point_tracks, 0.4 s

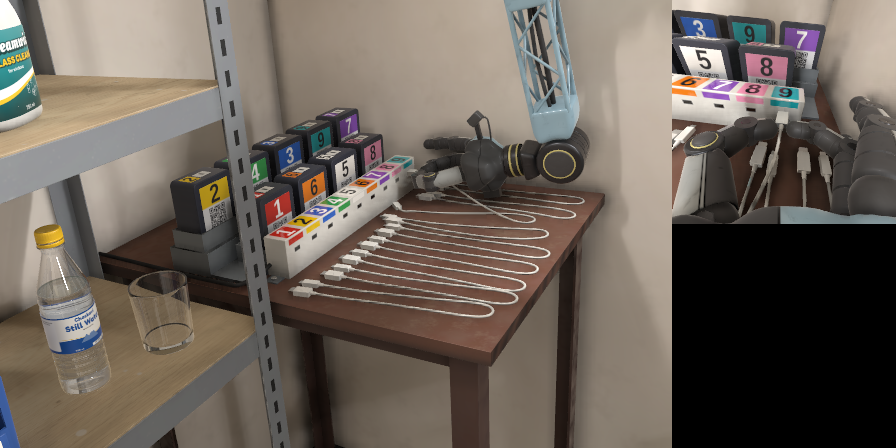R 164 -99 1389, -85 8 53, 45 -40 80, 9, tips 0 -20 157, 30 94 177, 0 13 158, -30 94 177. Base. Camera 484, -9 -92 -37
0: (477.1, 164.4, 1.326)
1: (415.9, 174.8, 1.378)
2: (421.4, 169.7, 1.401)
3: (0.000, -0.020, 0.157)
4: (0.030, 0.094, 0.177)
5: (0.000, 0.013, 0.158)
6: (-0.030, 0.094, 0.177)
base: (0.000, 0.000, 0.000)

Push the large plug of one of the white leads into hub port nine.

0: (475.4, 164.3, 1.327)
1: (415.2, 173.5, 1.382)
2: (418.9, 169.9, 1.398)
3: (0.000, 0.000, 0.148)
4: (0.030, 0.093, 0.177)
5: (0.000, -0.014, 0.143)
base: (0.000, 0.000, 0.001)
